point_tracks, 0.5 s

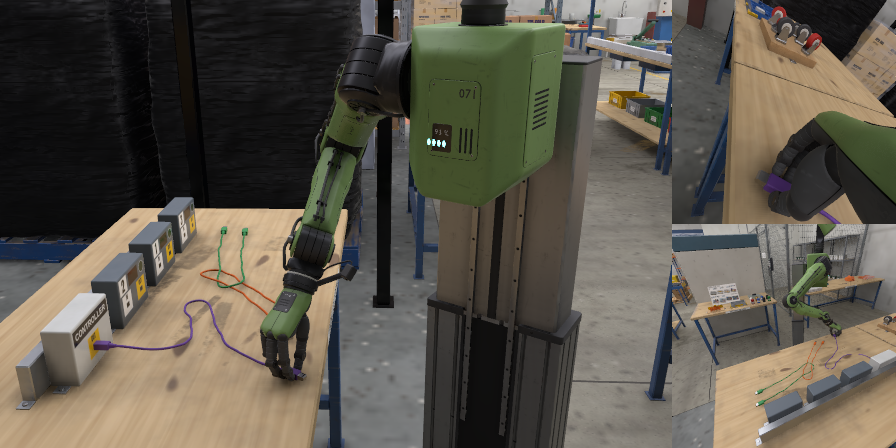R -79 258 1122, 6 96 27, -56 25 -79, 16, tips 15 31 124, 24 61 125, 6 61 125, -10 40 66. Base. Camera 645, -2 -94 -35
0: (285.3, 305.2, 1.090)
1: (296.8, 363.4, 1.136)
2: (284.4, 372.1, 1.108)
3: (0.015, 0.031, 0.124)
4: (0.024, 0.061, 0.125)
5: (0.006, 0.061, 0.125)
6: (-0.010, 0.040, 0.066)
base: (0.000, 0.000, 0.000)

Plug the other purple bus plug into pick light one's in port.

0: (284.8, 305.5, 1.089)
1: (293.9, 365.4, 1.129)
2: (286.9, 370.3, 1.114)
3: (0.018, 0.056, 0.114)
4: (0.022, 0.049, 0.121)
5: (0.006, 0.048, 0.120)
6: (-0.010, 0.040, 0.063)
